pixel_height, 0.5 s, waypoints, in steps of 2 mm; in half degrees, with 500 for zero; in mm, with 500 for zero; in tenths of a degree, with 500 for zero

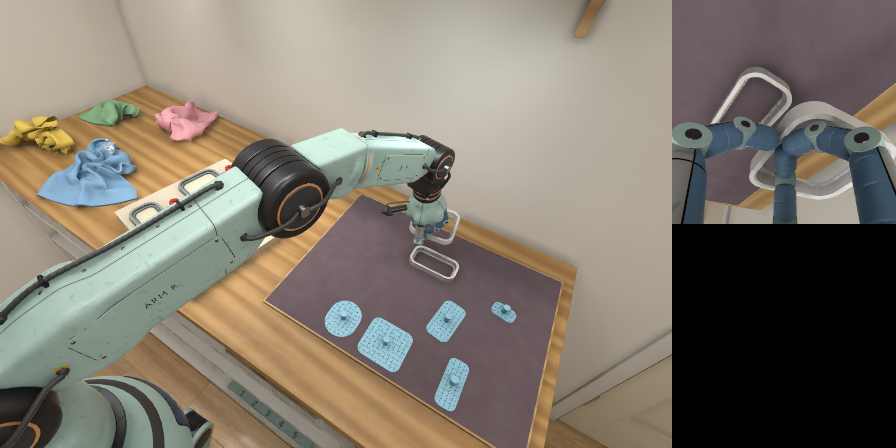R 248 637 585, 21 97 11, 41 -19 89, 2, tips 0 -13 132, 5 4 132, -6 5 132. Base. Camera 1551, 3 72 69, 100 -4 0

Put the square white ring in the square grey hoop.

R424232457500500500508t500517487i480487477m521487478 B500539501
